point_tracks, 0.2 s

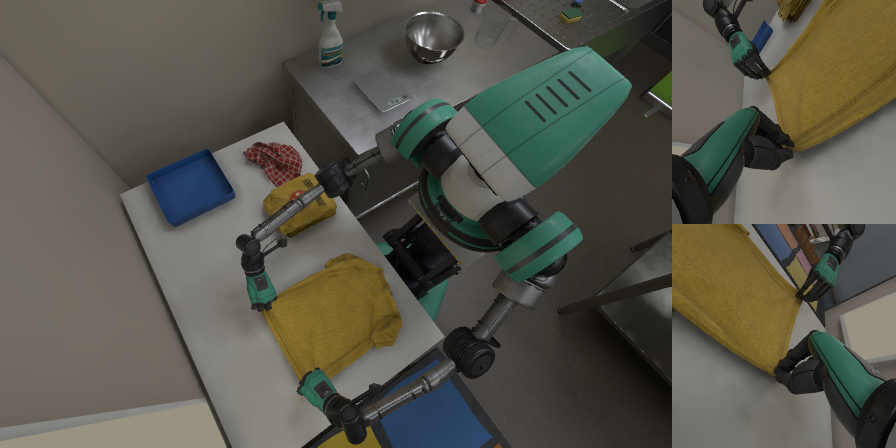R -223 246 1041, -21 58 79, 52 75 -42, 0, tips 14 41 124, 21 49 125, 7 49 126, -12 47 121, -27 49 109. L -64 464 947, -29 47 84, 57 78 -25, 0, tips 14 -39 125, 22 -52 126, 2 -48 125, -13 -47 122, -28 -49 109. Base. Camera 1916, 5 -43 -90
0: (266.7, 284.0, 0.947)
1: (263.7, 297.8, 1.045)
2: (266.4, 303.1, 1.037)
3: (0.014, 0.041, 0.124)
4: (0.021, 0.049, 0.125)
5: (0.007, 0.049, 0.126)
6: (-0.012, 0.047, 0.121)
7: (-0.027, 0.049, 0.109)
10: (323.6, 380.5, 0.847)
11: (314.9, 386.5, 0.945)
12: (311.0, 380.3, 0.949)
13: (0.014, -0.039, 0.125)
14: (0.022, -0.052, 0.126)
15: (0.002, -0.048, 0.125)
16: (-0.013, -0.047, 0.122)
17: (-0.028, -0.049, 0.109)
base: (0.000, 0.000, 0.000)

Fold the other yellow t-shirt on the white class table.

0: (266.0, 286.0, 0.952)
1: (263.1, 298.9, 1.052)
2: (265.8, 304.3, 1.044)
3: (0.019, 0.074, 0.107)
4: (0.019, 0.031, 0.116)
5: (0.005, 0.040, 0.121)
7: (-0.028, 0.049, 0.109)
10: (321.8, 380.7, 0.853)
11: (314.1, 387.5, 0.950)
12: (310.3, 381.3, 0.955)
13: (0.020, -0.074, 0.107)
14: (0.019, -0.030, 0.116)
15: (0.005, -0.039, 0.120)
16: (-0.012, -0.047, 0.122)
